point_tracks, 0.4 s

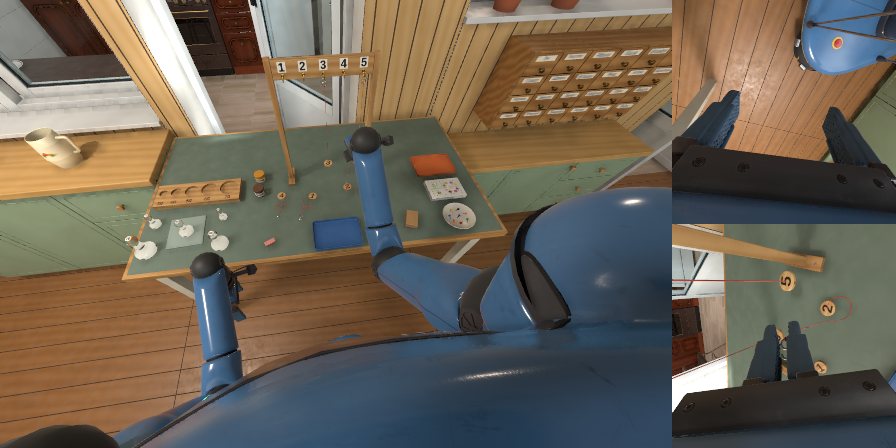R 64 -239 817, -5 -14 99, 44 89 15, 13. L -319 260 775, 6 67 74, 35 68 -64, 94. Camera 1552, 0 -54 -84
0: (358.3, 148.4, 0.699)
1: (351.3, 150.0, 0.815)
2: (355.3, 158.7, 0.820)
10: (223.2, 284.5, 0.686)
11: (239.7, 318.1, 0.738)
12: (236.7, 287.1, 0.811)

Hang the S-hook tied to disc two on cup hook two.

0: (350.7, 110.9, 0.626)
1: (347.0, 118.3, 0.743)
2: (344.7, 127.6, 0.746)
10: (223.1, 284.4, 0.686)
11: (239.7, 318.1, 0.738)
12: (236.6, 287.0, 0.811)
